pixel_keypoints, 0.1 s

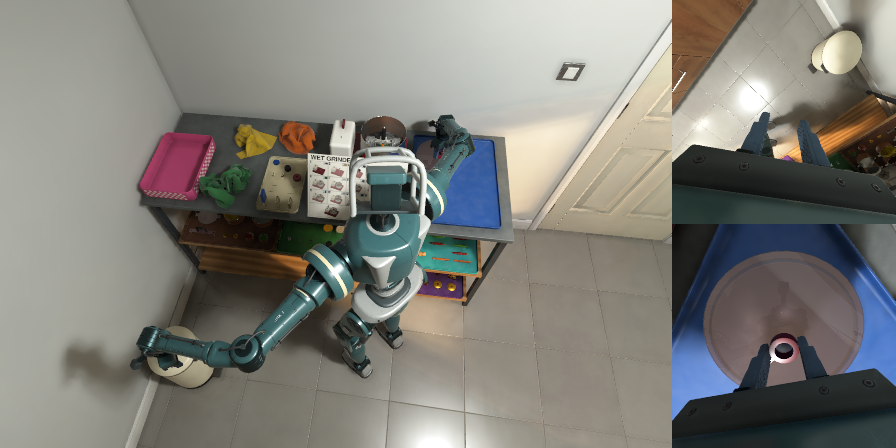R 501 -344 2009, 5 53 85, 70 -63 35, 38. L -530 446 1371, 4 53 85, -43 -75 50, 40. Base. Camera 1578, -4 -52 -85

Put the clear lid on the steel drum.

R605367498599395501602391494 B500500500
